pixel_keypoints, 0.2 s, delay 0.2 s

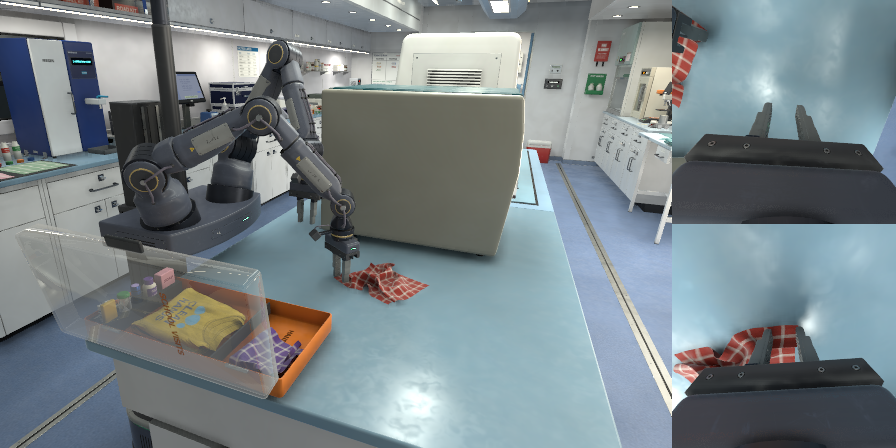R 15 150 1235, -1 94 35, -56 -30 77, 33. L -96 -15 1367, -6 97 25, -89 -16 43, 34. Base. Camera 579, 2 -94 -34

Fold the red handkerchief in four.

R505519500508580503500571498 B500500500
